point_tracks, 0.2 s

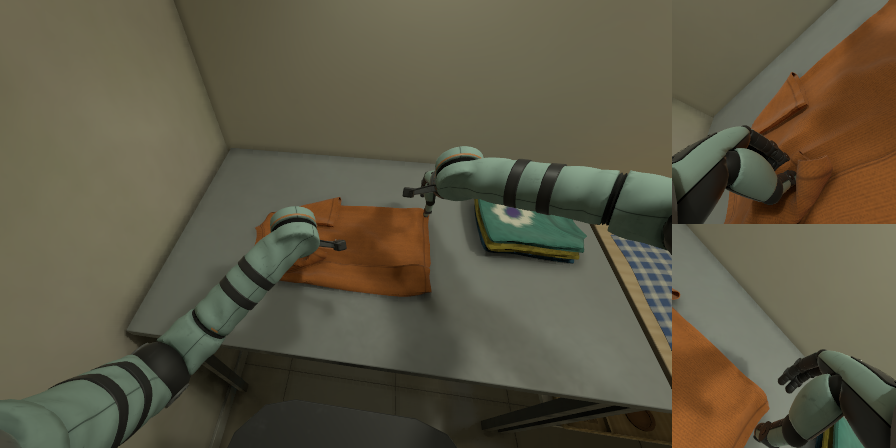R 209 -49 692, 1 62 78, 13 -78 61, 48, tips 13 9 105, 18 69 105, 3 69 105. L -69 65 690, 3 69 73, 19 71 -68, 0, tips 15 -39 101, 18 -50 105, 5 -47 104. Base. Head 8 46. Camera 596, -1 -62 -78
0: (438.2, 161.4, 0.598)
1: (425.7, 212.8, 0.671)
2: (424.1, 191.4, 0.713)
3: (0.013, 0.009, 0.105)
4: (0.018, 0.069, 0.105)
5: (0.003, 0.069, 0.105)
10: (299.0, 214.6, 0.603)
11: (305.7, 254.5, 0.684)
12: (304.7, 247.8, 0.697)
13: (0.015, -0.039, 0.101)
14: (0.018, -0.050, 0.105)
15: (0.005, -0.047, 0.104)
base: (0.000, 0.000, 0.000)
head: (0.139, 0.803)

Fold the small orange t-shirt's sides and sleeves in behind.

0: (438.2, 161.3, 0.598)
1: (425.7, 212.9, 0.671)
2: (424.1, 191.3, 0.713)
10: (297.7, 210.0, 0.598)
11: (304.8, 250.4, 0.679)
12: (303.5, 243.8, 0.693)
13: (0.018, -0.065, 0.085)
14: (0.016, -0.025, 0.092)
15: (0.004, -0.036, 0.098)
head: (0.138, 0.803)
